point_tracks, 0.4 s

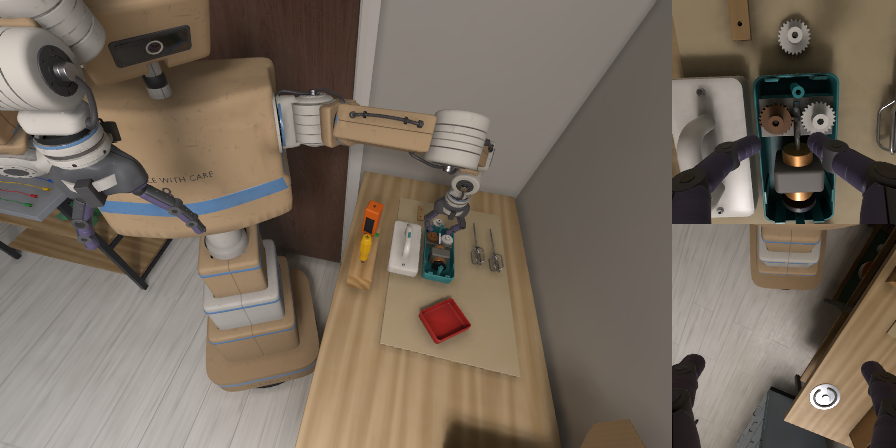R -279 14 447, -3 62 78, 98 -15 15, 126, tips 0 -74 146, 0 74 147. L 321 17 942, -1 56 83, 97 20 -12, 38, tips 0 28 146, 0 -27 147. Base. Camera 838, 3 -62 -78
0: (96.7, 170.7, 0.353)
1: (89.8, 240.4, 0.436)
2: (196.6, 225.3, 0.458)
3: (0.000, -0.074, 0.146)
4: (0.000, 0.074, 0.147)
10: (451.6, 204.8, 0.843)
11: (448.5, 230.4, 0.938)
12: (429.5, 226.7, 0.945)
13: (0.000, 0.028, 0.146)
14: (0.000, -0.027, 0.147)
base: (0.000, 0.000, 0.000)

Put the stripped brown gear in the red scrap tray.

0: (96.6, 171.0, 0.353)
1: (89.6, 240.6, 0.436)
2: (196.5, 225.6, 0.458)
10: (445.6, 206.8, 0.877)
11: (440.9, 233.1, 0.968)
12: (426.8, 230.3, 0.974)
13: (0.000, 0.021, 0.146)
14: (0.000, -0.019, 0.147)
